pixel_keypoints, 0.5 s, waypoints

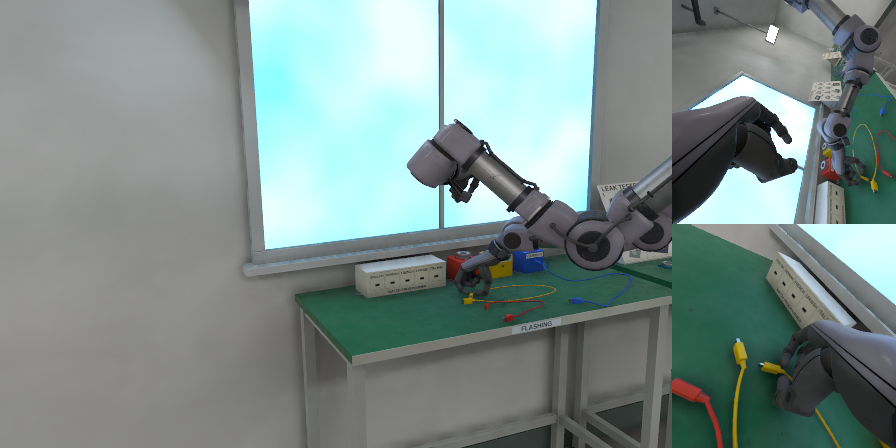R 381 201 1660, -4 98 18, -85 -13 51, 5, tips 15 32 108, 22 61 109, 5 43 74, -11 40 66, -27 38 59. L 287 -71 1329, 11 52 84, -69 65 -31, 11, tips 15 -28 125, 22 -65 126, 5 -43 74, -11 -40 66, -27 -37 60. Base. Camera 555, -4 -98 -21

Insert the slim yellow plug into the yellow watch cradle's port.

R638544500636608501631606499t500504500i499495500m500500500r500500499l500500500 L630402500623457501629446499t501500499i500500500m500500500r500500499l500500500 B500500500
